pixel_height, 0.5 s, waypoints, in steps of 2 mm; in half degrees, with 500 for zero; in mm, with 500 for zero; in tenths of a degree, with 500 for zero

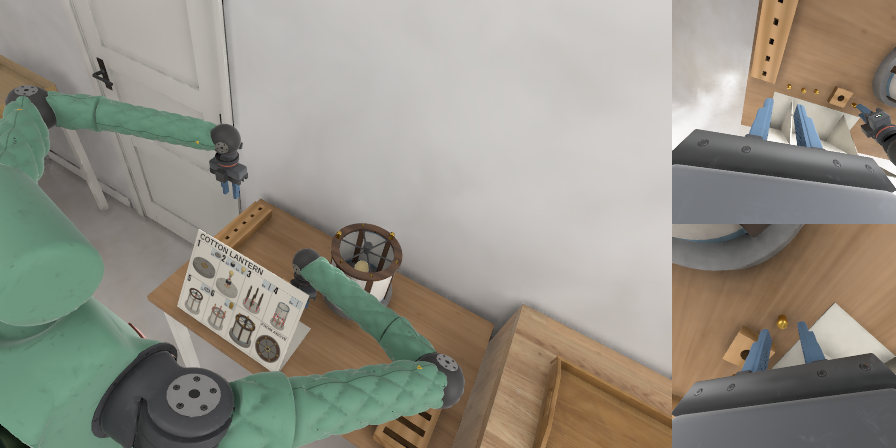R 21 1162 721, 0 100 0, 31 0 -95, 38. L -242 900 945, 0 100 0, 89 0 -45, 30. Base. Camera 1981, 8 73 68, 99 -11 0

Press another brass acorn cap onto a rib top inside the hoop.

R302301400500499500500 L230192541 B500500500
